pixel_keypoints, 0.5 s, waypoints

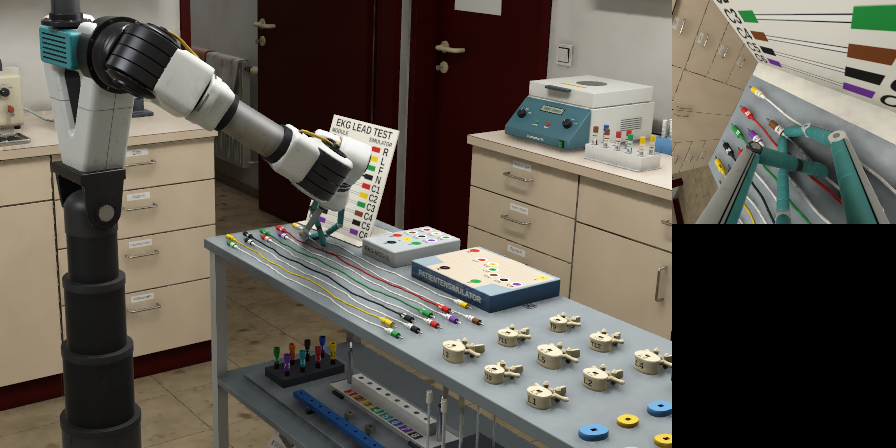R -65 29 2542, -35 61 71, 43 78 -46, 33, tips 0 53 154, 7 2 198, -7 2 198. Base. Camera 763, 2 -96 -28

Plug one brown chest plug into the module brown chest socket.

R500410483481465474492478477t500500500i491500497m509499497 B500500500
